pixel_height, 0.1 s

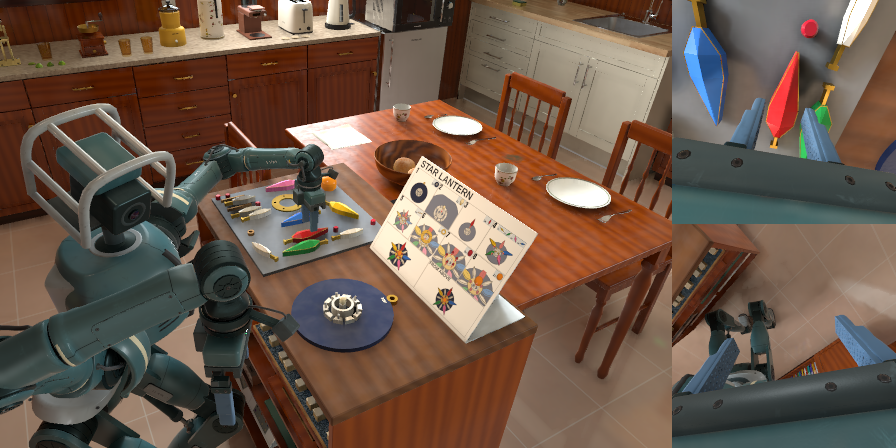R -133 632 529, 0 100 0, -1 0 -100, 110. L -55 852 1295, 0 100 1, 46 1 -89, 43. Base. Camera 911, 1 55 83, 100 -2 0

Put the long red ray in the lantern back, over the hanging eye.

L309223055500500500500 B500500500
